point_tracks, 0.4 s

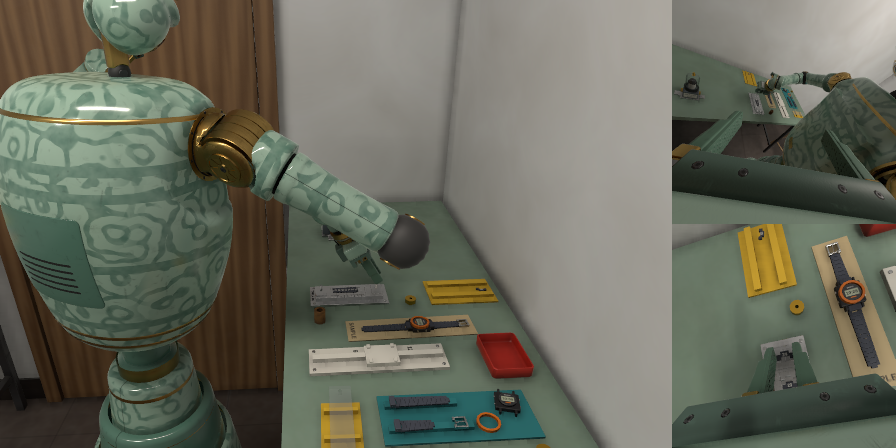R 94 119 1224, 51 76 41, 6 44 -90, 23. L -443 -302 1278, 80 49 -33, -39 1 -92, 110. Base. Camera 1499, 0 -90 -43
0: (349.4, 235.3, 1.175)
1: (373.7, 268.6, 1.243)
2: (376.1, 278.3, 1.204)
10: (122.2, 80.5, 1.318)
11: (135.2, 94.4, 1.218)
12: (172.7, 105.2, 1.338)
base: (0.000, 0.000, 0.000)

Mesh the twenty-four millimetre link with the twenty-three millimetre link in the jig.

0: (332.3, 241.8, 1.185)
1: (357.2, 274.9, 1.252)
2: (359.0, 284.0, 1.216)
10: (122.2, 80.4, 1.318)
11: (135.2, 94.4, 1.218)
12: (172.7, 105.2, 1.338)
